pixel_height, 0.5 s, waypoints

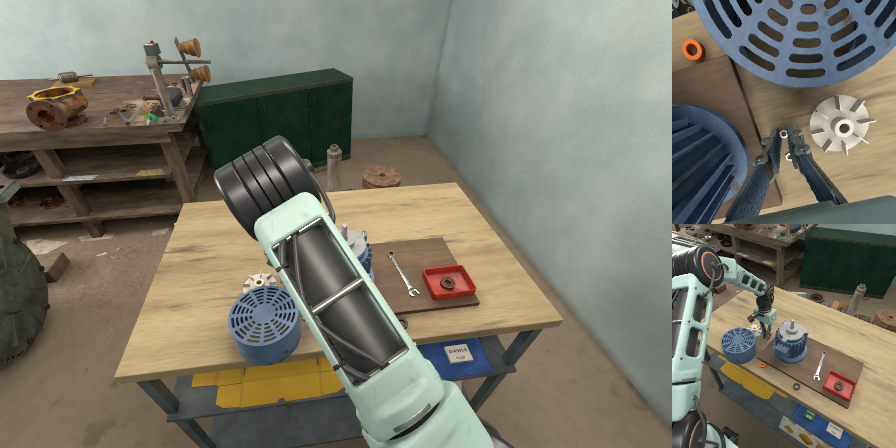R -127 688 559, 1 100 -1, -99 1 -12, 12. Base. Head -7 40. Camera 710, 0 65 76, 100 0 0

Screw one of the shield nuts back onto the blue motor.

R291261106500441500488 E500499
